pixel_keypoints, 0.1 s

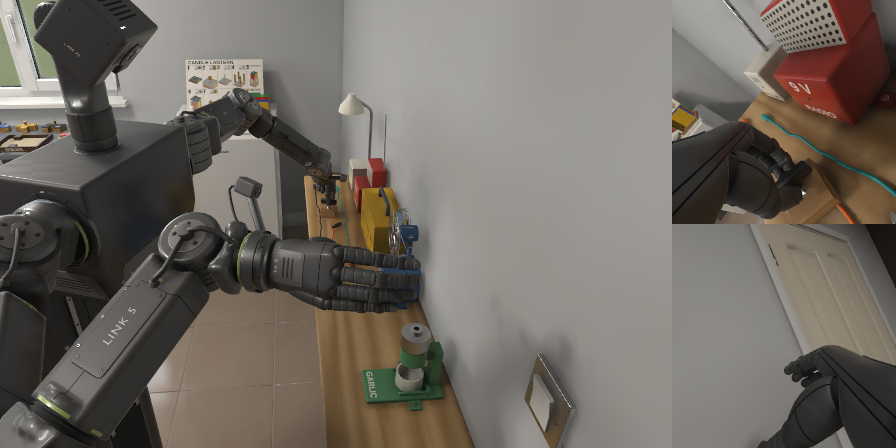R 51 39 512, 91 6 40, 40 10 -91, 81, tips 13 -10 103, 18 89 104, 3 90 105, -11 90 102, -24 88 86. L -23 -75 1607, -2 87 50, -21 48 -85, 11, tips 13 -28 104, 20 -51 105, 6 -52 105, -8 -34 53, -18 -33 48. Base. Camera 791, 1 -87 -50

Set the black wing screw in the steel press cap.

R438549500526543500573567500 L493409497491463500493458494t501490497i499505499m500506498r500500498l501500499 B500500500
